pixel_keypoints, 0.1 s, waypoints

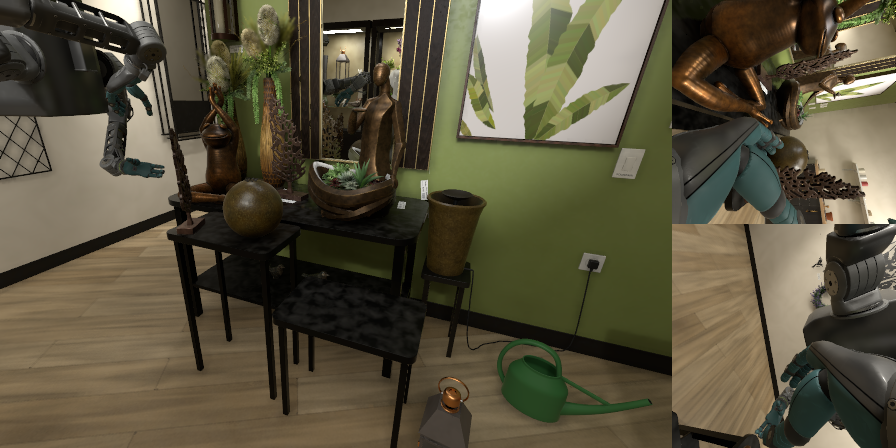R -598 -335 939, -9 55 83, -99 3 -13, 63, tips 15 8 125, 21 86 126, 4 86 125, -12 87 122. L -768 -241 1274, 59 3 -81, -79 -20 -58, 96, tips 15 12 123, 21 -106 124, 4 -106 125, -13 -107 122. Base. Camera 1168, 2 -93 -37

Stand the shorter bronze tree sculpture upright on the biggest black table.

R280274500315331501283331500t500500500i500500500m500500500r500500500 L308415500294403500326416500 B536483538
